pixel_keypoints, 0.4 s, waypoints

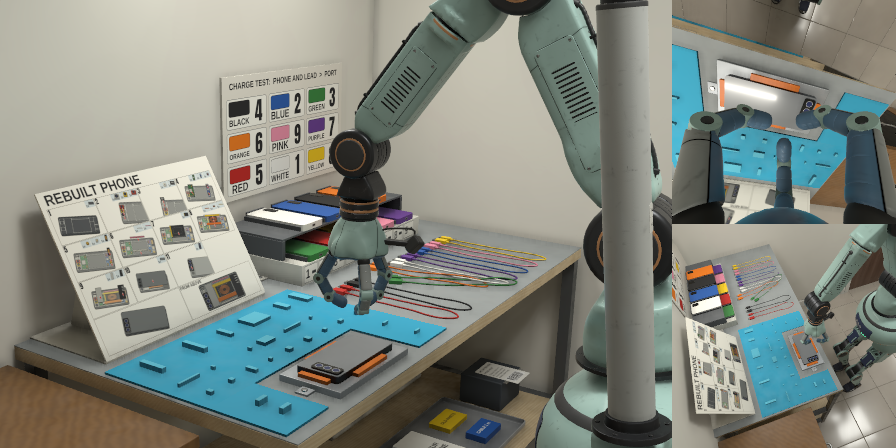R 32 133 1429, -2 96 26, -75 16 -65, 30, tips 0 -23 133, 20 12 133, -20 12 132. Base. Camera 614, 1 -96 -26

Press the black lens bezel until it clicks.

done
